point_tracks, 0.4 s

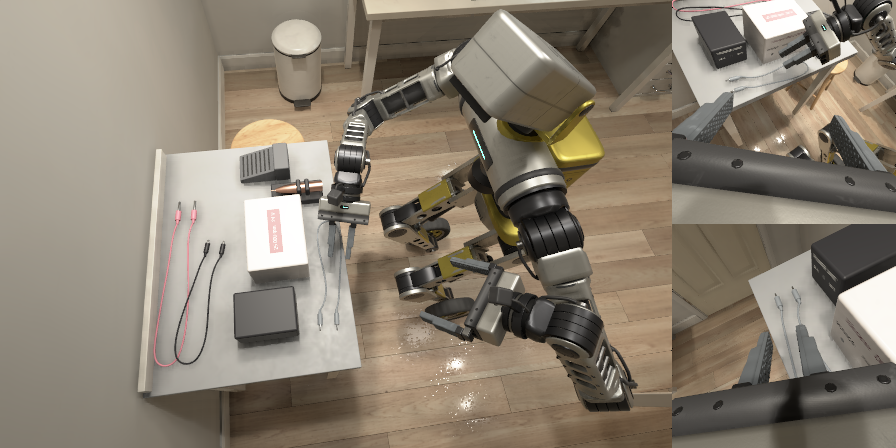R 8 64 857, -11 98 18, -99 -12 5, 28. L 194 118 684, -67 -15 72, 55 -76 35, 110. Base. Camera 903, 3 -42 -91
0: (344.7, 198.8, 0.835)
1: (349.2, 252.5, 0.856)
2: (328.0, 249.9, 0.859)
10: (509.0, 309.7, 0.597)
11: (457.9, 260.0, 0.707)
12: (425.5, 319.1, 0.662)
base: (0.000, 0.000, 0.000)

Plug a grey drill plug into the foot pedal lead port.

0: (344.5, 241.0, 0.822)
1: (348.1, 294.9, 0.841)
2: (326.6, 291.7, 0.843)
10: (508.9, 309.8, 0.598)
11: (457.9, 260.0, 0.707)
12: (425.5, 319.1, 0.662)
